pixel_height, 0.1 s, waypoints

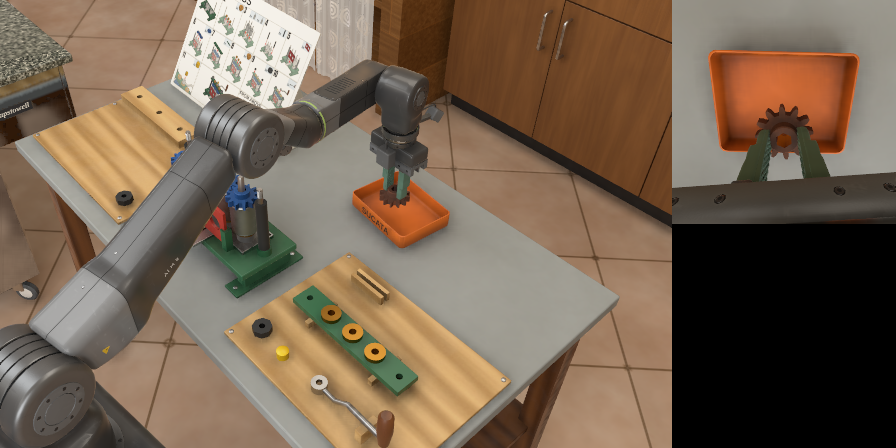R 130 918 1092, 0 100 0, 66 0 -75, 27. Base. Camera 994, 1 68 73, 100 -1 0

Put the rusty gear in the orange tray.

R393200042500500500474 B501500500
